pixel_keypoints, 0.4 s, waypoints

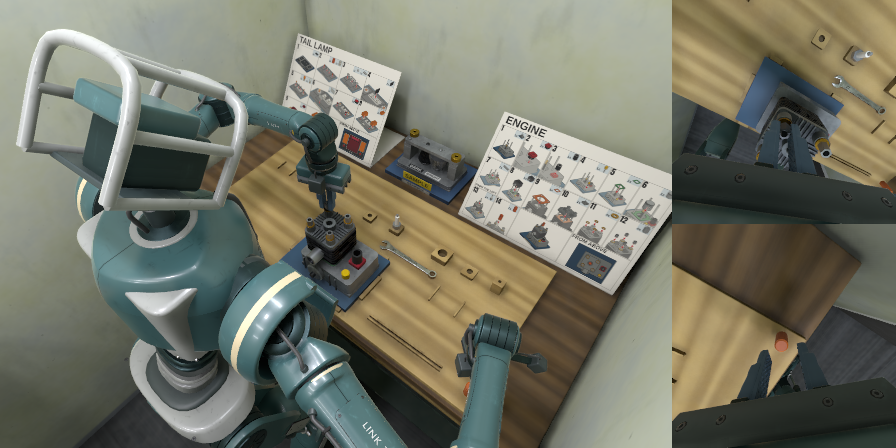R 270 312 844, 7 64 77, 4 76 -64, 35. L -21 -48 1009, 7 64 77, 91 28 -31, 12. Base. Camera 947, -7 -64 -77

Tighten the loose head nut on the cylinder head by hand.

R647699500 L486412499491473498490463501 B500500500
